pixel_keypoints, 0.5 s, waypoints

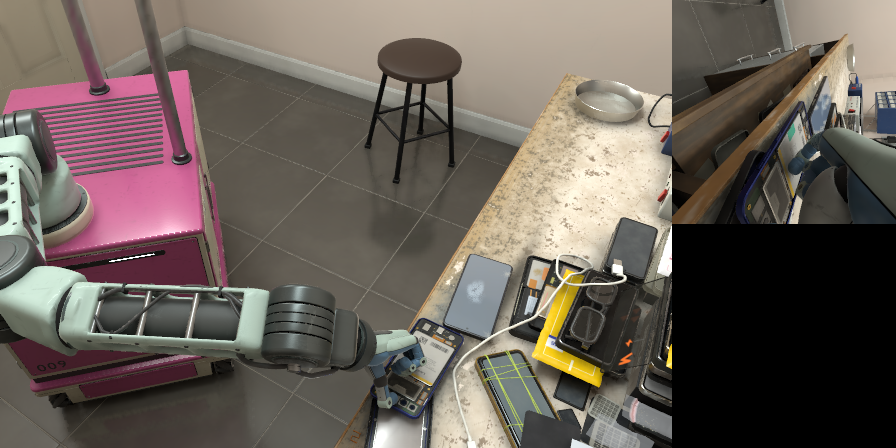R 95 223 750, 46 84 27, 55 -51 66, 31, tips 12 10 91, 13 69 91, 5 37 62, -8 35 54, -19 34 48. Camera 698, 0 -72 -69

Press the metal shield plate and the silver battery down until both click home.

R537618510568738512583704507t501500500i500500500m500500500r500499502l501500501
